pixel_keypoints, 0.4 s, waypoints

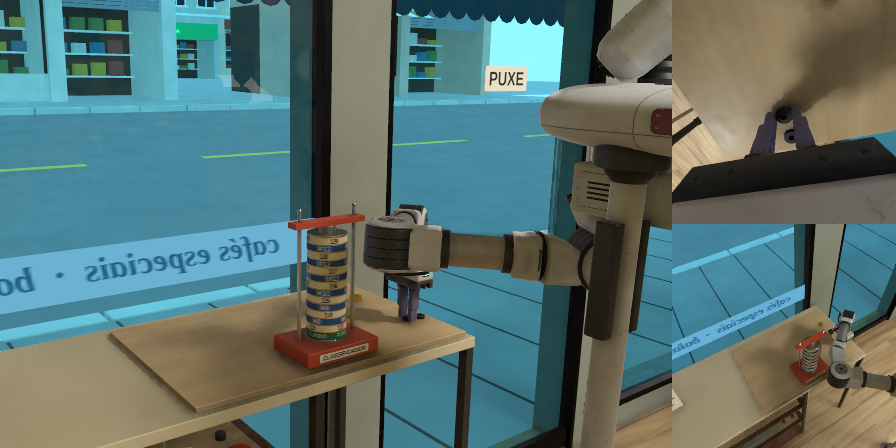R 166 208 1652, -1 98 21, -58 -18 79, 23. Base. Camera 583, 1 -98 -21

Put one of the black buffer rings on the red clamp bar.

R573534495573612501568608490 B500500500
